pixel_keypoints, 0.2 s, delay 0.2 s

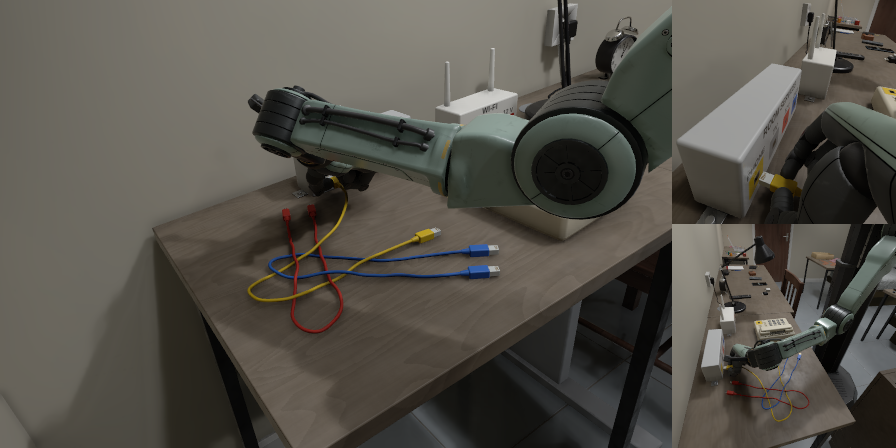R 1 -66 871, -13 54 83, 83 -40 38, 3, tips 23 40 128, 25 69 131, 8 54 75, -14 52 67. Base. Camera 1172, -11 -85 -51

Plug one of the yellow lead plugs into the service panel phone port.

R506371508493443508501437506t501508497i502491495m500500500r500500500 B500500500
